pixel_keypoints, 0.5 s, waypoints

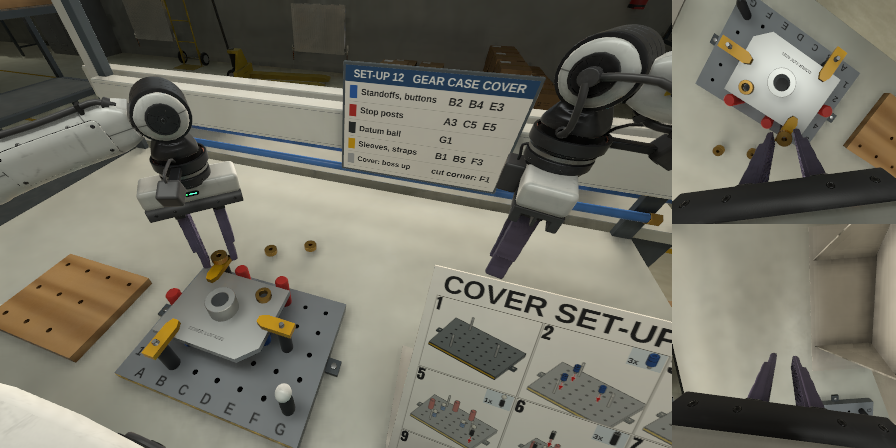R 241 54 434, 0 74 67, -51 58 -64, 27. L -208 56 522, 0 74 67, -92 27 -30, 35. Base. Camera 500, 0 -74 -67

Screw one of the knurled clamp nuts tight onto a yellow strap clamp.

R697455501664537500658568500 L362466499379563476387528522 B500500500
